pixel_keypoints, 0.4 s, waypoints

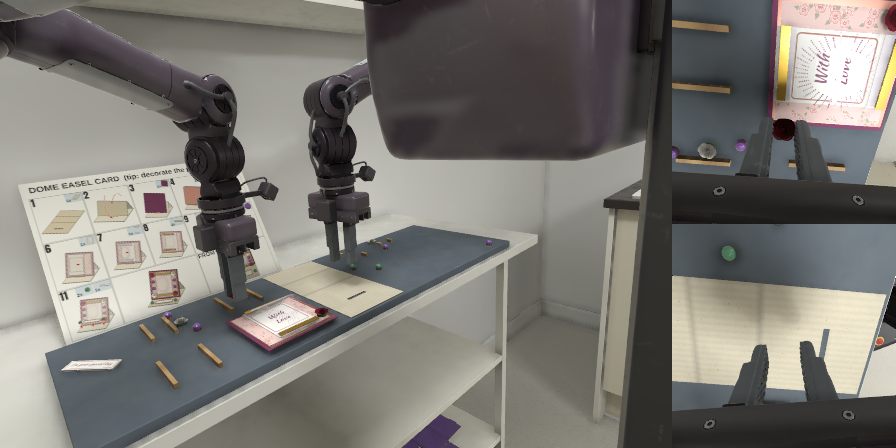R 12 60 761, 8 97 24, 77 9 -63, 27. L -159 104 638, 8 97 25, 66 13 -74, 18. Base. Camera 1221, -8 -97 -24

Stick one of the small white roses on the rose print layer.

R519433688514510674532513688 L388489499405602502395594496
